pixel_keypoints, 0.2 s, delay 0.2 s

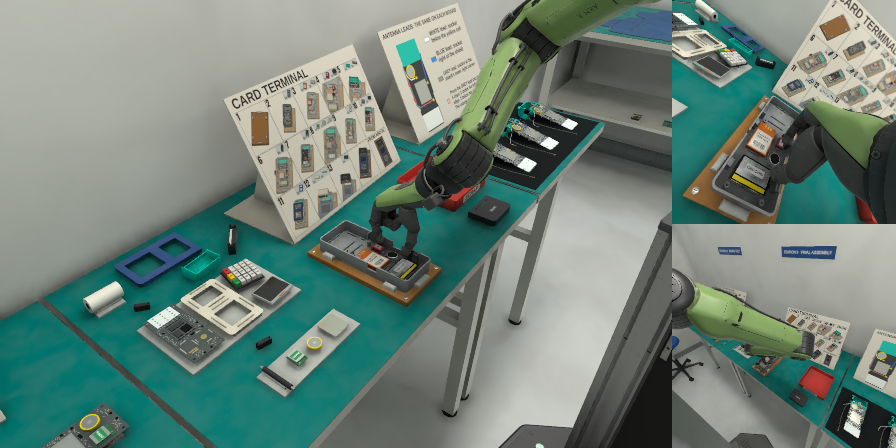R 103 33 958, 0 82 57, -78 -35 52, 26, tips 15 18 125, 15 74 126, 7 44 74, -10 40 66. Base. Camera 1443, 0 -82 -57

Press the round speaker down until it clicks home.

R559449510563539511547529505t500508500i500490500m500500500r500500500 B500500500
